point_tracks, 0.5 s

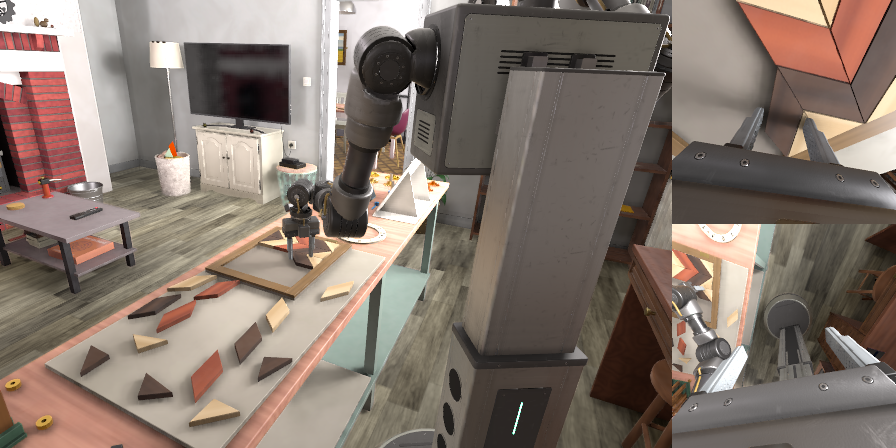R 349 -319 1003, -4 93 38, 100 0 9, 110. L -114 97 1277, -4 93 38, 95 -9 31, 56. Base. Camera 621, 4 -93 -38
0: (480.6, 45.8, 0.958)
1: (447.5, 96.7, 0.997)
2: (496.8, 98.3, 1.009)
10: (300.0, 218.5, 1.232)
11: (311.1, 251.7, 1.289)
12: (288.2, 254.3, 1.265)
base: (0.000, 0.000, 0.000)

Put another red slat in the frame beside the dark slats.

0: (480.7, 45.8, 0.958)
1: (447.6, 96.7, 0.997)
2: (496.9, 98.3, 1.009)
10: (299.6, 215.4, 1.227)
11: (310.7, 248.9, 1.284)
12: (287.7, 251.5, 1.260)
